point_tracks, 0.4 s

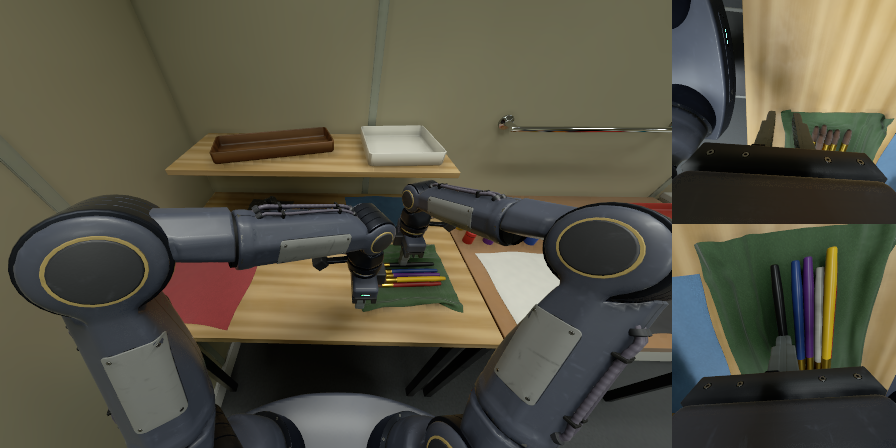R 197 108 659, 0 77 64, 0 64 -77, 0. L 54 173 527, -1 74 67, 0 -67 74, 24. Base. Head 0 42. Camera 549, 0 -74 -67
0: (410.8, 229.0, 0.582)
1: (401.1, 257.0, 0.667)
2: (402.7, 262.2, 0.651)
10: (362.6, 265.1, 0.447)
11: (357.4, 288.3, 0.543)
12: (358.8, 305.3, 0.511)
base: (0.000, 0.000, 0.000)
head: (-0.001, 0.735)

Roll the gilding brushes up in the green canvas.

0: (410.3, 227.5, 0.587)
1: (400.6, 255.3, 0.672)
2: (402.3, 260.7, 0.656)
10: (362.5, 265.1, 0.446)
11: (357.4, 288.3, 0.543)
12: (358.8, 305.3, 0.511)
head: (-0.001, 0.736)
